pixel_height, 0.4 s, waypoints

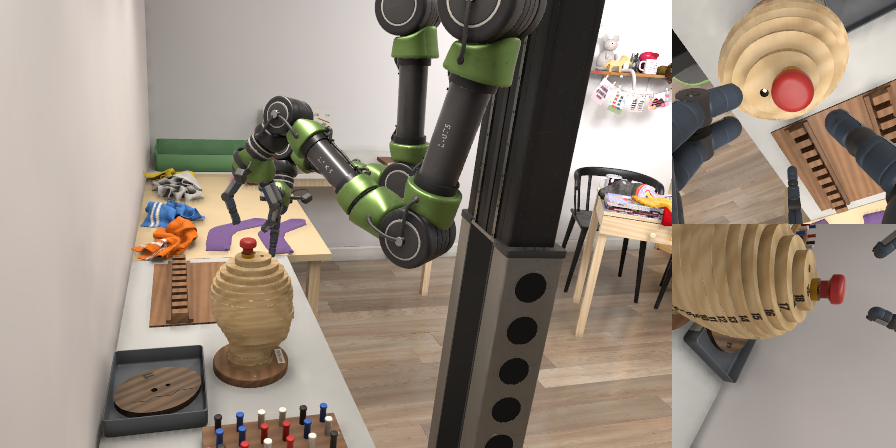R -128 455 1267, -12 36 -93, -4 -93 -36, 126, tips 0 -103 127, 12 102 129, -12 102 129. L -148 392 1117, -1 100 0, -96 -1 29, 53, tips 0 35 145, 12 -34 146, -12 -35 146. Base. Camera 740, 2 33 94, 100 -7 0

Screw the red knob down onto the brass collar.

R267225285500500500500t500501501i500499500m500500500 L267210375499462500501t500500500i500499500m500500500 B500500500
